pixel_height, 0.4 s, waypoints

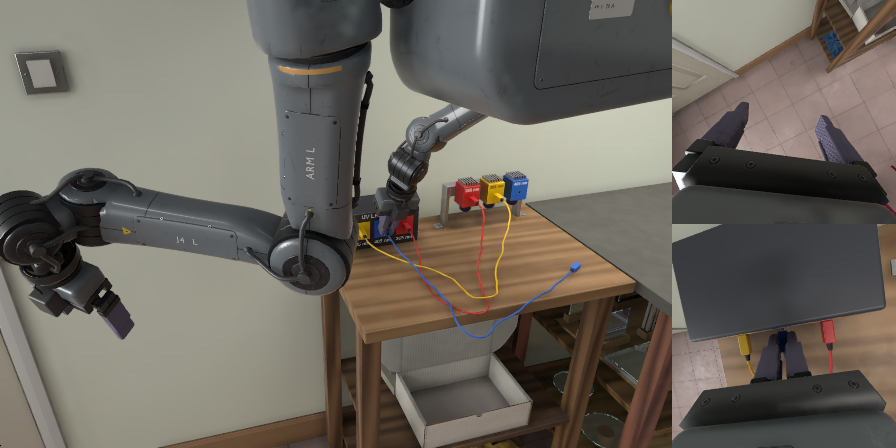R 112 598 1159, -18 91 36, 96 9 26, 12. L -366 462 633, 2 91 42, 91 16 -39, 94. Base. Camera 663, -1 45 89, 100 2 0

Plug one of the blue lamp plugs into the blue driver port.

R383217077507503503488 L095310203501500500500
